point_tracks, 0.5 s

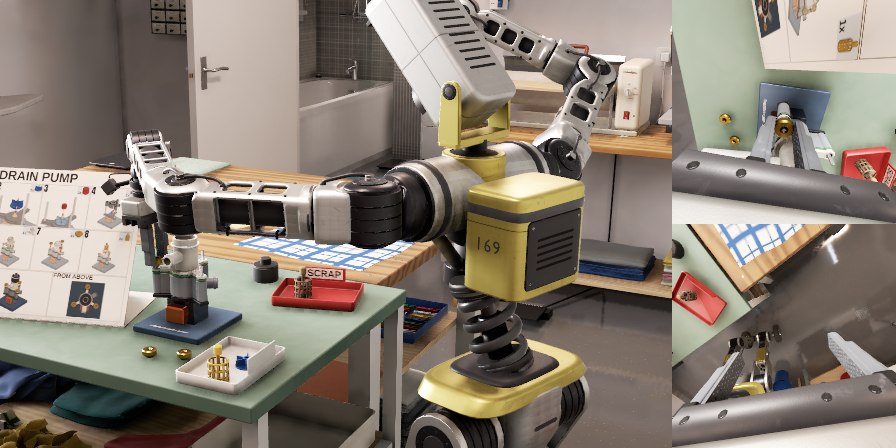R 257 -228 2060, 0 96 27, 74 -18 65, 110. L -335 62 1848, 4 96 27, 53 -25 81, 23. Base. Camera 704, 0 -96 -27
0: (460.7, 55.1, 2.027)
1: (437.5, 116.8, 2.018)
2: (478.6, 109.9, 2.103)
10: (149.3, 193.6, 1.816)
11: (163.0, 252.9, 1.865)
12: (147.5, 259.3, 1.830)
base: (0.000, 0.000, 0.000)

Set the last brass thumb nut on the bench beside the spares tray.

0: (460.6, 55.2, 2.028)
1: (437.5, 116.9, 2.018)
2: (478.6, 110.0, 2.103)
10: (149.3, 193.0, 1.815)
11: (165.5, 251.2, 1.871)
12: (144.8, 259.8, 1.824)
